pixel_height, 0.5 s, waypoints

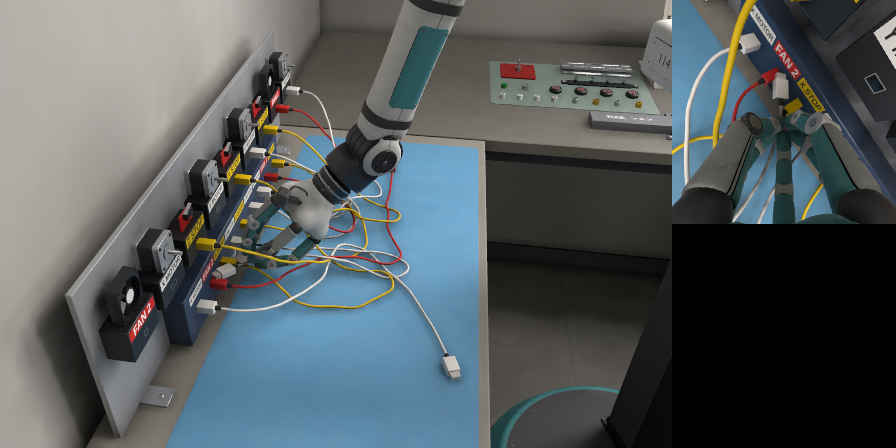R -134 629 788, -74 64 -19, -5 24 97, 7, tips 0 -12 147, 13 -4 147, 8 11 147, -6 8 148, -15 -6 147. Camera 688, -1 59 81, 100 1 0

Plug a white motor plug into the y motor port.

R260242077500500500493t500509500i488504501m493492502r506492499l511505501
